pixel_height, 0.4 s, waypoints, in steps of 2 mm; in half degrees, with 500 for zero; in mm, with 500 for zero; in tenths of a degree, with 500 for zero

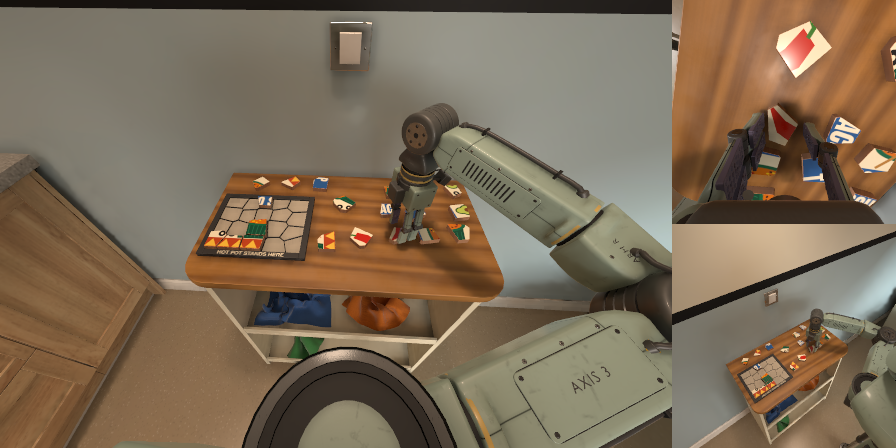R 156 454 398, 0 100 0, -33 0 94, 49. Base. Camera 1341, 0 75 66, 100 0 0

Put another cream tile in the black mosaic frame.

R399228438500501500501 B500500500
